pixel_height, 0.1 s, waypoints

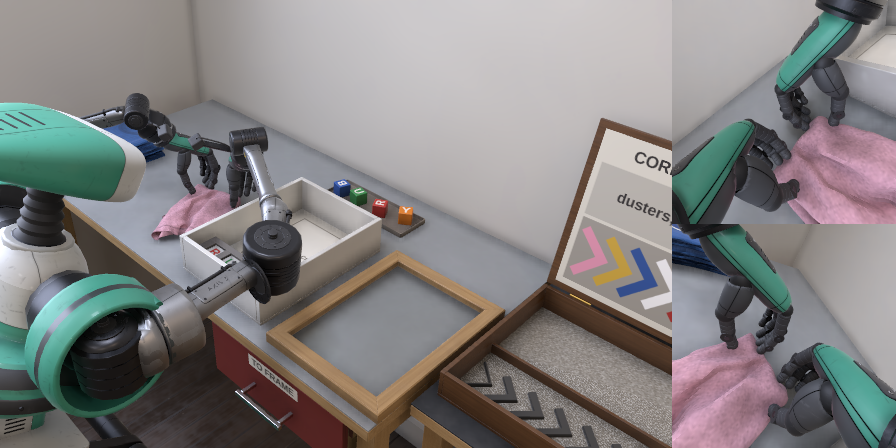R -212 832 1338, -16 99 -1, -6 0 100, 29, tips 15 25 124, 21 69 125, 4 69 125, -12 69 122, -28 71 109. L -291 828 1375, 9 99 -13, -84 0 -55, 27, tips 15 -26 124, 21 -68 126, 4 -68 126, -12 -69 121, -28 -71 109. Base. Camera 873, 1 56 83, 100 -2 0

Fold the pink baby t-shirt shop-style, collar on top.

R234201028500500500501t500499500i500501500m500500500r500500500l500500500 L201189034500500500499t500500499i500500499m500500500r500500500l500500500 B500499500
